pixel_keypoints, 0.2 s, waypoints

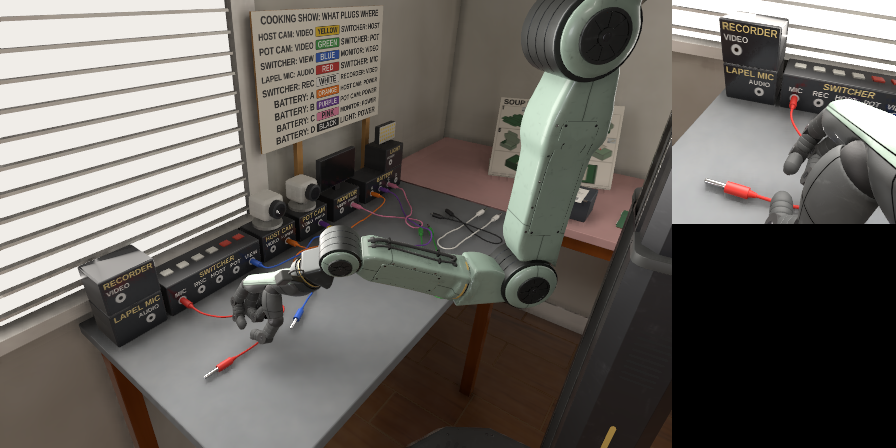R -169 212 826, -35 93 15, -69 -36 63, 11, tips 22 35 128, 23 77 130, 8 53 89, -14 49 79. Base. Camera 635, 1 -88 -48

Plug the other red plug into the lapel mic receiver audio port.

R423589495409682492399667496t500499500i500500500m500499500r500500500 B500500500
